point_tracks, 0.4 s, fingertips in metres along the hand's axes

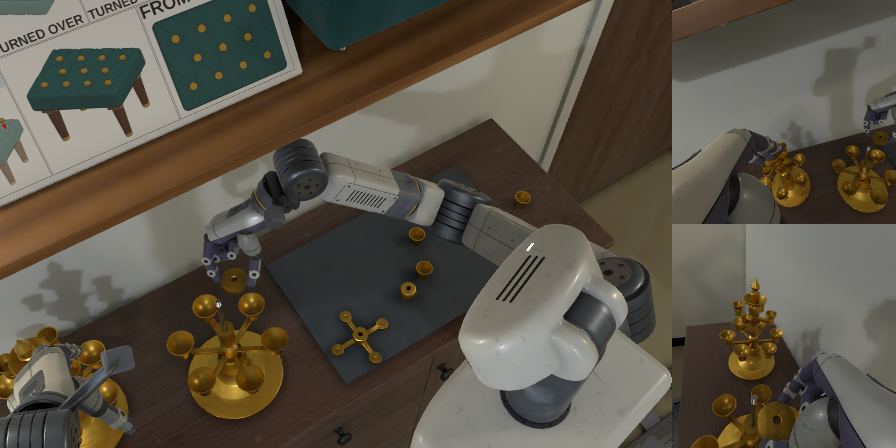R -170 84 1205, -6 86 50, -99 -11 7, 27, tips 16 13 124, 15 66 125, 6 45 63, -10 43 56, -22 42 51. L -276 191 872, 24 34 91, 68 61 -41, 96, tips 15 12 123, 21 -106 124, 4 -106 125, -13 -107 122, -28 -104 102. Base. Camera 1351, 1 -56 -83
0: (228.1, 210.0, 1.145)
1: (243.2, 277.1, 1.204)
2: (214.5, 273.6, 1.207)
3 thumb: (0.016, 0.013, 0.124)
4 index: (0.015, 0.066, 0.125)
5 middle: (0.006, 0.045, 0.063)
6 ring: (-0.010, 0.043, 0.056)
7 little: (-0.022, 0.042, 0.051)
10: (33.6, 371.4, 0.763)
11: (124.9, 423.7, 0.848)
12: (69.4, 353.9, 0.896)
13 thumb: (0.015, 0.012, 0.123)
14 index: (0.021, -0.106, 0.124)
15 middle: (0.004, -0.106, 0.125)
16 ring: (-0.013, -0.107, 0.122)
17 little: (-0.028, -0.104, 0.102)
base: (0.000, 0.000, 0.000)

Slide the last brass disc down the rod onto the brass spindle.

0: (217.8, 208.9, 1.135)
1: (228.6, 276.1, 1.194)
2: (208.8, 273.7, 1.196)
3 thumb: (0.016, 0.027, 0.123)
4 index: (0.017, 0.053, 0.122)
6 ring: (-0.011, 0.043, 0.055)
7 little: (-0.021, 0.041, 0.051)
10: (33.6, 371.6, 0.763)
11: (124.9, 423.8, 0.848)
12: (69.4, 354.0, 0.895)
